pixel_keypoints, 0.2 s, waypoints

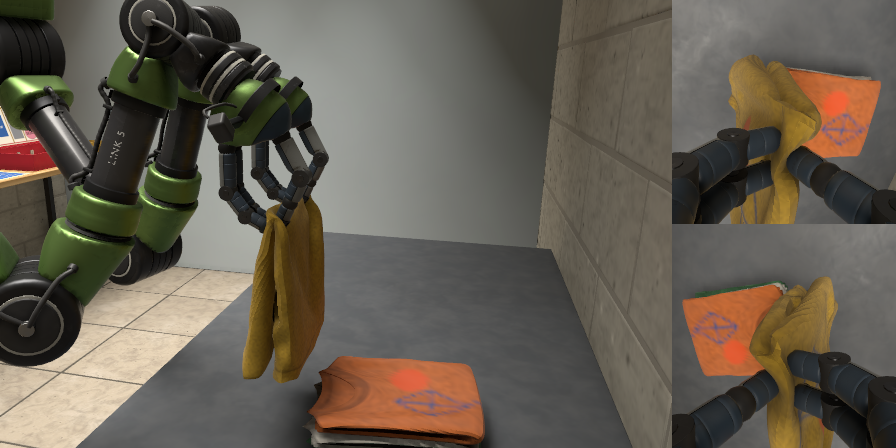R -73 -10 653, 20 94 26, -97 14 21, 4, tips 0 -11 144, 12 10 146, -12 11 146. L -55 -42 770, 20 96 21, 98 -18 -12, 2, tips 0 9 144, 12 -10 145, -12 -10 145. Base. Camera 1268, 1 -97 -26

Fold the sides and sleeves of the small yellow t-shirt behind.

R413332503445484503429487501t500508497i500495498m500494498 L442321502466451502453454502t500493497i500506498m500506498 B498488498
